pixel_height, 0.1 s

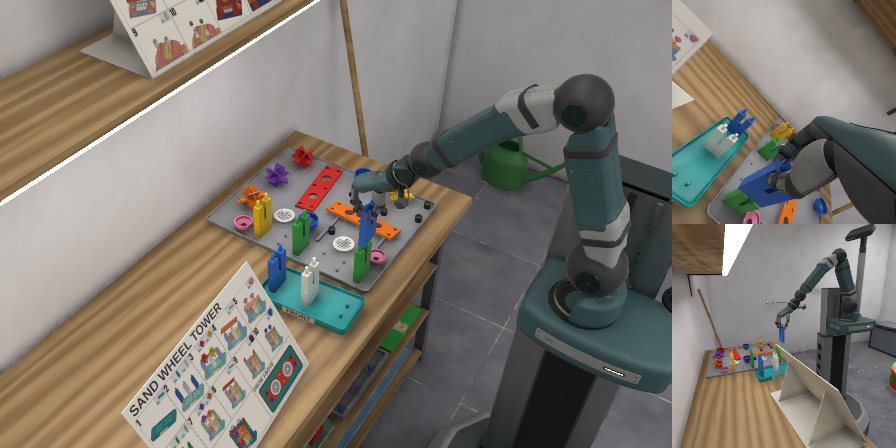R 101 1064 1257, -4 100 9, -86 -8 50, 13, tips 15 31 124, 21 58 126, 4 60 125. Base. Camera 1332, 2 66 75, 100 -3 0

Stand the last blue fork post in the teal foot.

R374216268500500499487t502520493i499486495m500495498 B500500500
